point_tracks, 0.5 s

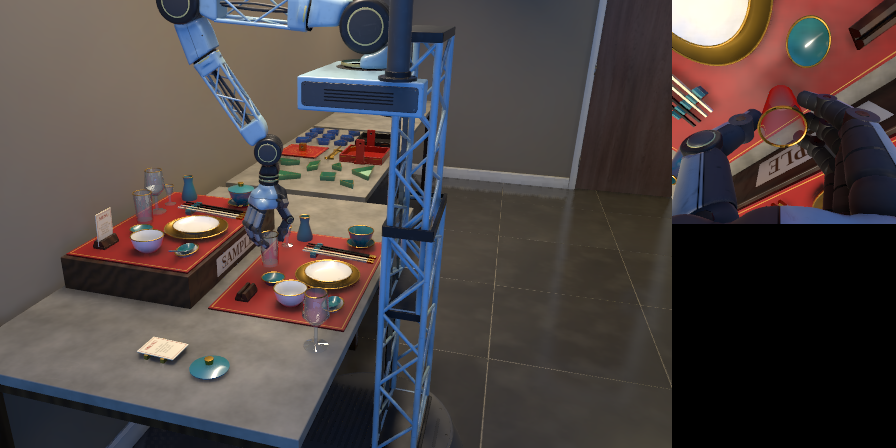R -208 42 1838, -4 94 35, -83 16 -53, 52, tips 0 -41 176, 30 24 177, 0 35 179, -30 25 177. Base. Camera 826, 2 -93 -37
0: (267.8, 199.7, 1.796)
1: (278.1, 234.5, 1.857)
2: (257.3, 238.5, 1.818)
3: (0.000, -0.041, 0.176)
4: (0.030, 0.024, 0.177)
5: (0.000, 0.035, 0.179)
6: (-0.030, 0.025, 0.177)
base: (0.000, 0.000, 0.000)

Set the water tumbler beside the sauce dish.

0: (267.8, 203.4, 1.801)
1: (276.2, 238.2, 1.858)
2: (259.6, 241.6, 1.829)
3: (0.000, -0.034, 0.175)
5: (0.000, 0.025, 0.176)
